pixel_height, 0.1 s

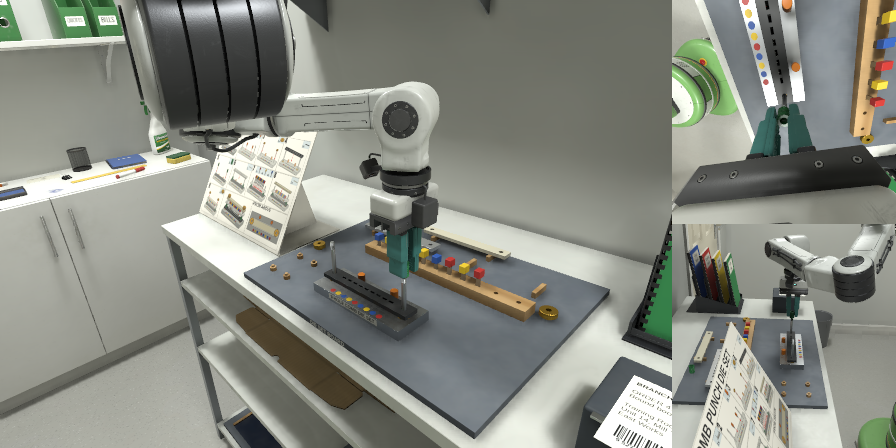R 80 316 558, -2 100 2, 76 0 65, 16. Base. Camera 443, -3 40 92, 100 7 0

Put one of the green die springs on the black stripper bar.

R403266122500500500484
